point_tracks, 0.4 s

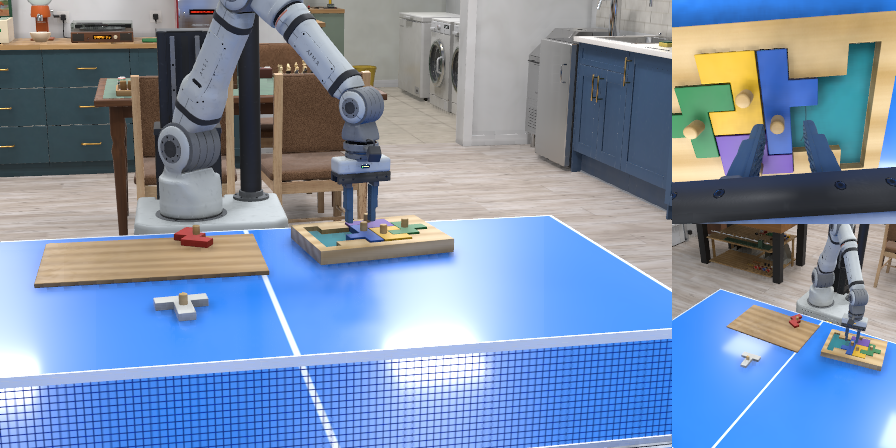R 49 -17 1999, 0 97 26, -94 9 -34, 38. Camera 581, 0 -97 -26
0: (359.9, 156.4, 1.968)
1: (372.5, 213.6, 2.009)
2: (346.0, 216.0, 1.990)

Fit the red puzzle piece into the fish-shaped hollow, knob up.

0: (318.2, 142.4, 1.963)
1: (331.4, 199.1, 2.011)
2: (305.2, 203.1, 1.978)
